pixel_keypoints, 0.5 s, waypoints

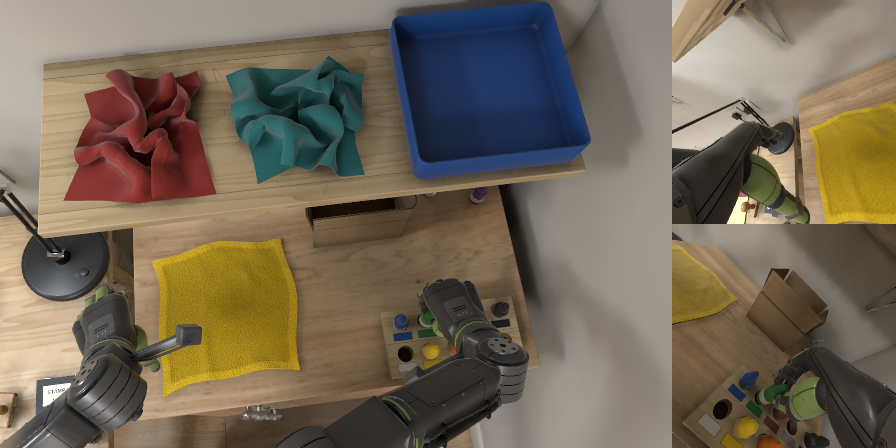R 157 146 948, -1 28 96, -30 -92 26, 9, tips 15 34 125, 24 59 125, 6 58 125, -10 43 56, -22 42 51. L -292 155 859, -1 32 95, 50 82 -27, 96, tips 15 12 123, 21 -106 124, 4 -106 125, -13 -107 122, -28 -104 102. Base. Camera 1044, 1 -32 -95

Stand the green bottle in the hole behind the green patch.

R606620511596643512592625509t499510497i499496498m500492496r500499500l500500500 L272634500 B500500500
